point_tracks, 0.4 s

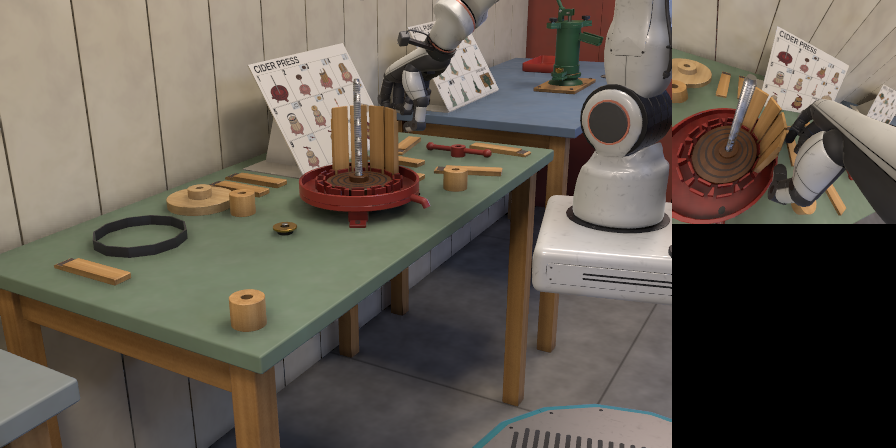R 137 -202 1681, -8 95 31, -46 -32 83, 28, tips 23 32 155, 23 101 157, 9 62 105, -14 57 94, -30 56 85. Base. Camera 1302, -3 -94 -34
0: (404.9, 72.5, 1.644)
1: (404.6, 131.2, 1.662)
2: (392.9, 126.4, 1.701)
3: (0.023, 0.032, 0.155)
4: (0.023, 0.101, 0.157)
5: (0.009, 0.062, 0.105)
6: (-0.014, 0.057, 0.094)
7: (-0.030, 0.056, 0.085)
base: (0.000, 0.000, 0.000)

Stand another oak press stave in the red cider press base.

0: (413.0, 61.1, 1.645)
1: (412.5, 119.9, 1.662)
2: (400.7, 115.3, 1.702)
4: (0.023, 0.100, 0.156)
6: (-0.014, 0.057, 0.093)
